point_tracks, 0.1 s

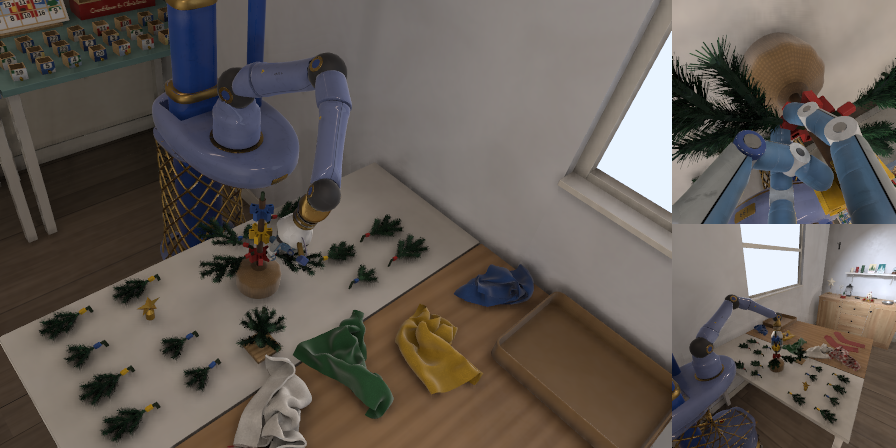R -151 74 1468, -50 55 67, -83 -54 -17, 16, tips 0 29 102, 10 2 148, -10 2 148. Base. Camera 1211, 13 -72 -68
0: (296.6, 226.4, 1.387)
1: (281.1, 256.2, 1.471)
2: (269.0, 248.6, 1.465)
3: (0.000, 0.029, 0.102)
4: (0.010, 0.002, 0.148)
5: (-0.010, 0.002, 0.148)
base: (0.000, 0.000, 0.000)

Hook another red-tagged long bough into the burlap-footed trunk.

0: (296.6, 226.3, 1.387)
1: (282.6, 257.1, 1.472)
2: (267.5, 247.7, 1.464)
4: (0.018, 0.007, 0.148)
5: (-0.018, 0.006, 0.148)
